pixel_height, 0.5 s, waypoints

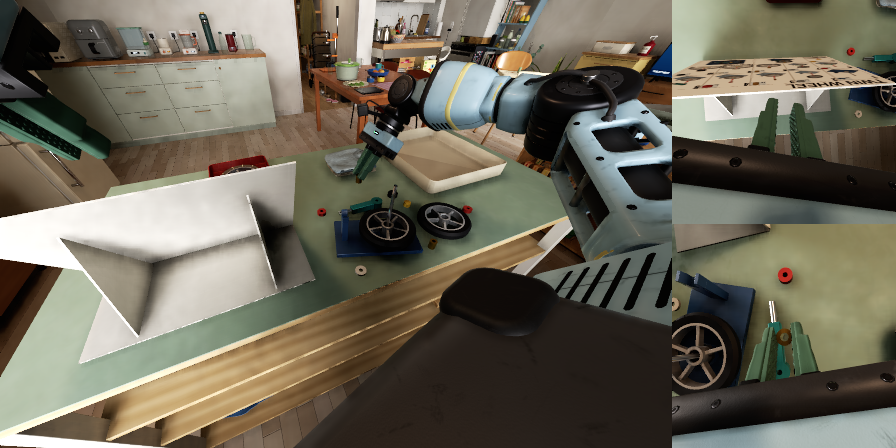R 66 317 542, -49 84 -23, -43 -1 90, 17. L -239 88 203, -7 85 52, 99 0 12, 15. Base. Camera 431, 0 68 73, 100 0 0

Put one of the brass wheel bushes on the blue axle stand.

R409161211500473499484 L077142343 B500500500
